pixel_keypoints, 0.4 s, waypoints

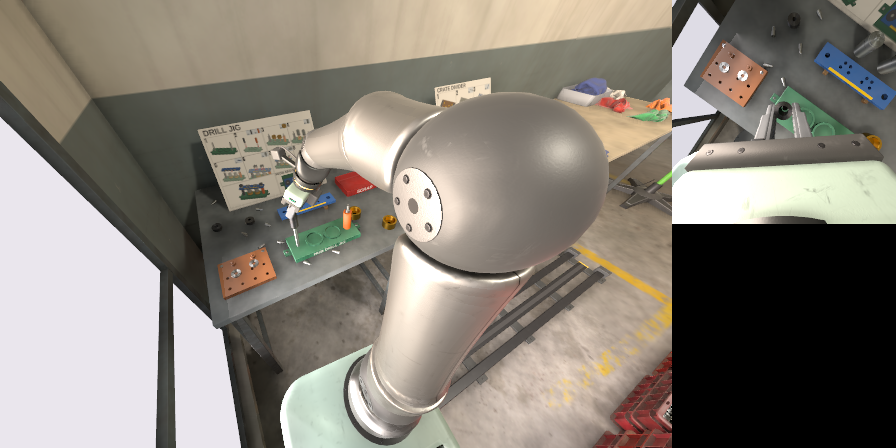R -119 -37 623, -39 51 76, 38 -67 64, 22. Base. Head -22 46. Camera 599, 0 -69 -72

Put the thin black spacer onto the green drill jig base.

R471458555456500554461490541 B500500500 E500500
